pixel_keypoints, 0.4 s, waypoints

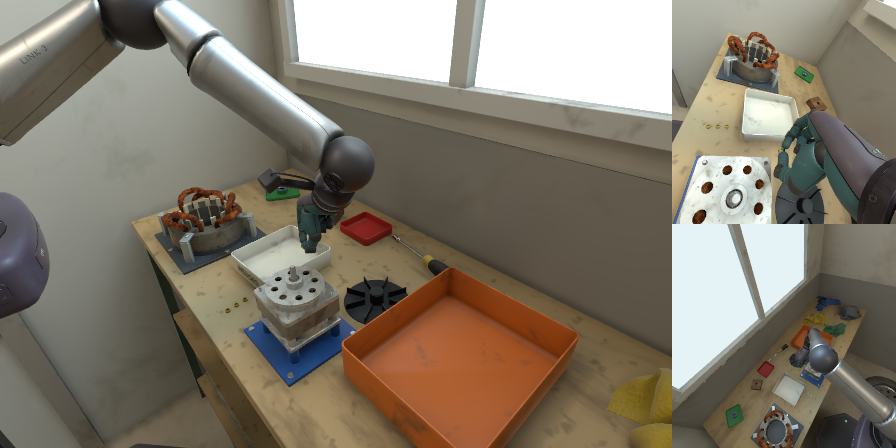R -57 44 706, -13 87 47, -26 -49 83, 0, tips 18 35 106, 19 56 108, 7 44 67, -10 42 59, -22 40 54. Base. Camera 1360, -5 -86 -51

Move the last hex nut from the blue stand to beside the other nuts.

R432461460428544491436536486t500503499i501497498m500500499r500500499l500500500
